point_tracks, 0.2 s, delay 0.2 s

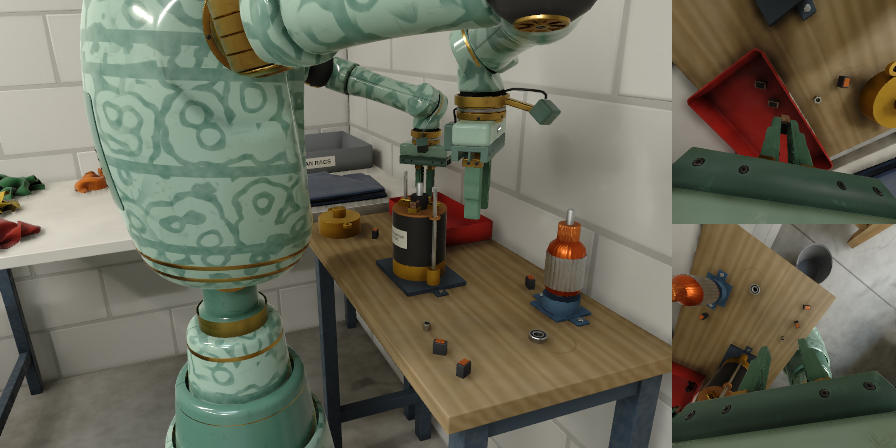R 197 -27 728, 4 94 33, -46 31 -83, 39. L 210 -72 1232, 3 94 33, -88 -13 45, 11. Base. Camera 1243, -4 -94 -34
0: (479.8, 117.2, 0.688)
1: (480.5, 198.0, 0.752)
2: (470.5, 210.1, 0.703)
10: (424.9, 142.3, 1.192)
11: (417.3, 192.0, 1.239)
12: (429.8, 193.4, 1.225)
base: (0.000, 0.000, 0.000)

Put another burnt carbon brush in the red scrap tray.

0: (479.9, 117.4, 0.688)
1: (480.6, 198.1, 0.752)
2: (470.6, 210.2, 0.703)
10: (424.5, 165.0, 1.234)
11: (419.6, 212.4, 1.279)
12: (427.4, 213.4, 1.270)
base: (0.000, 0.000, 0.001)
